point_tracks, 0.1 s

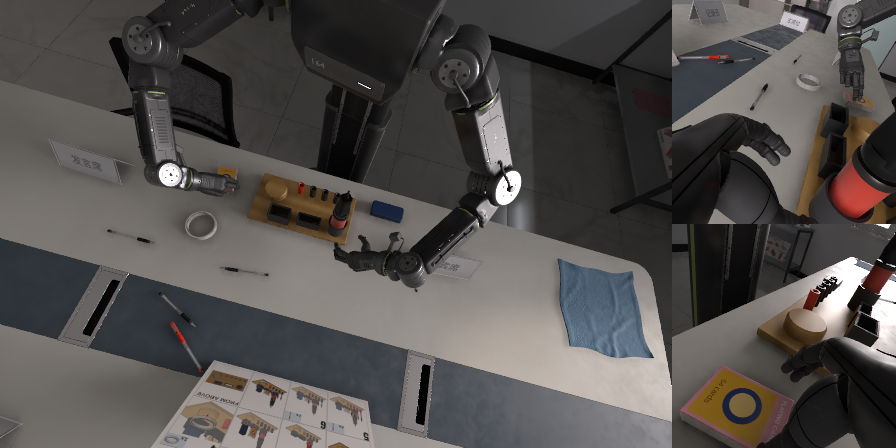R -358 -128 979, -9 1 100, 99 11 9, 78, tips 13 -6 105, 20 85 105, 5 85 106, -9 34 55, -18 32 50. L 37 53 881, -29 -47 83, 93 -36 12, 58, tips 13 -4 105, 20 -75 105, 5 -75 105, -8 -33 55, -18 -33 50. Base. Camera 935, 14 -39 -91
0: (208.8, 176.3, 0.859)
1: (204.6, 180.3, 0.974)
2: (236.6, 184.2, 0.983)
3: (0.013, -0.006, 0.105)
4: (0.020, 0.085, 0.105)
5: (0.005, 0.085, 0.106)
6: (-0.009, 0.034, 0.055)
7: (-0.018, 0.032, 0.050)
10: (363.9, 266.6, 0.781)
11: (360.9, 236.7, 0.886)
12: (335.4, 246.7, 0.876)
13: (0.013, -0.004, 0.105)
14: (0.020, -0.075, 0.105)
15: (0.005, -0.075, 0.105)
16: (-0.008, -0.033, 0.055)
17: (-0.018, -0.033, 0.050)
base: (0.000, 0.000, 0.000)

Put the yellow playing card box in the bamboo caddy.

0: (210.8, 179.8, 0.879)
1: (206.3, 183.5, 0.994)
2: (237.6, 187.3, 1.003)
3: (0.013, -0.006, 0.104)
10: (363.9, 266.6, 0.781)
11: (361.0, 236.6, 0.886)
12: (335.4, 246.6, 0.876)
16: (-0.008, -0.034, 0.056)
